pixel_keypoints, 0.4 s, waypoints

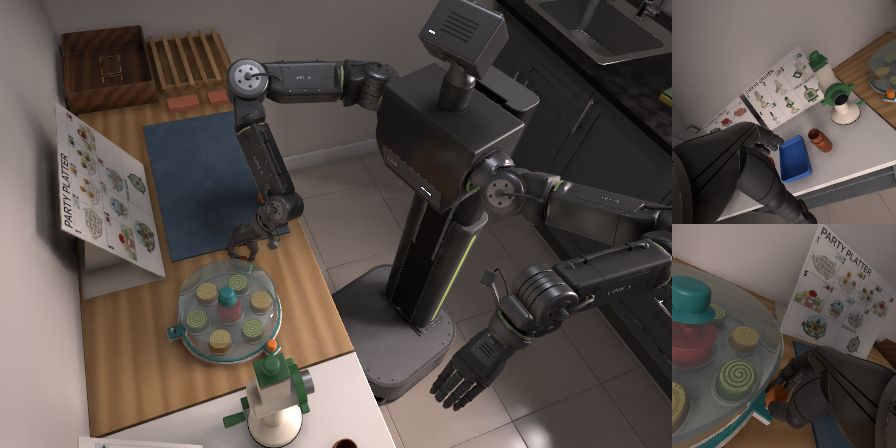R -231 87 1197, -10 75 66, -99 -15 2, 15, tips 13 25 104, 20 53 105, 5 53 105, -8 35 47, -18 35 43. L 199 246 787, -8 62 78, 78 -45 43, 81, tips 13 10 103, 18 -89 104, 3 -90 105, -11 -90 102, -24 -88 86. Base. Camera 1062, 8 -62 -78

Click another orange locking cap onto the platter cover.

R405498504411552504403550504t501511497i499494498m500494498r500500500l501499501 L642675500640696500599749500 B500500500
